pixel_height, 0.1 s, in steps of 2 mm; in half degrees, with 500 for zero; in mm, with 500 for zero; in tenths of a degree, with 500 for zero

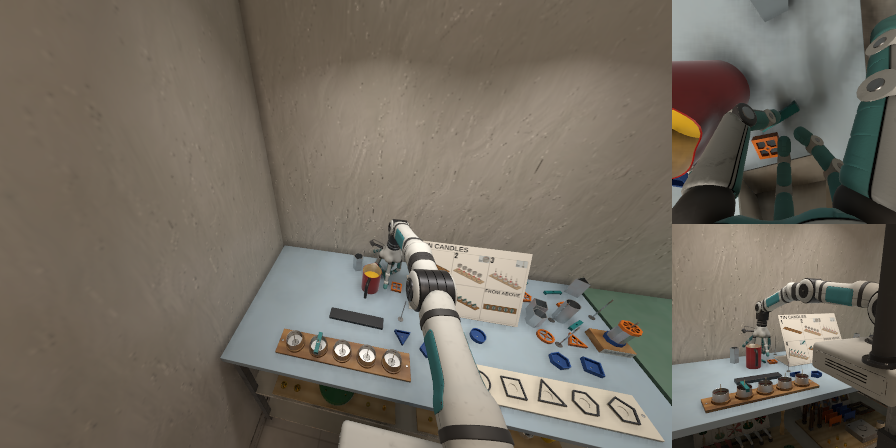R 243 814 735, -6 100 0, 100 6 5, 25, tips 0 -21 147, 113 -37 129, 12 17 146, -12 17 147, -111 -36 131. Base. Camera 1709, 0 59 81, 100 0 0

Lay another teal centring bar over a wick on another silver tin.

R385270445500500500500t500500500i500500500m500500500r500500500l498499498 B500500500
